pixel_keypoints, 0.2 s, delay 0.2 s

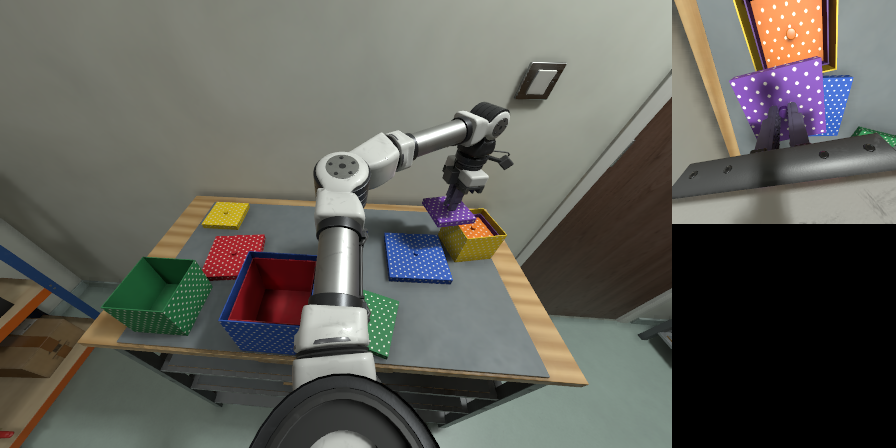R 318 -55 663, -1 73 68, 15 68 -72, 12. Base. Camera 587, 0 -72 -69

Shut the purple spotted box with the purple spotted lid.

R663422491639475487643482500
